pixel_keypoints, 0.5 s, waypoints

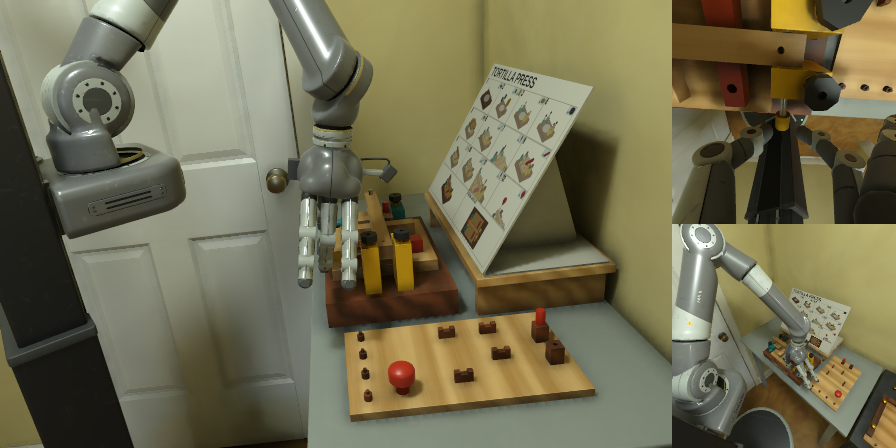R -18 46 843, -7 93 35, 4 36 -93, 30, tips 0 -27 176, 30 125 157, 0 26 179, -30 124 157. Base. Camera 461, -11 -93 -36

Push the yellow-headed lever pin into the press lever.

R500440473494538478494559471t500499500i500500500m500500500r500500500 B500500500
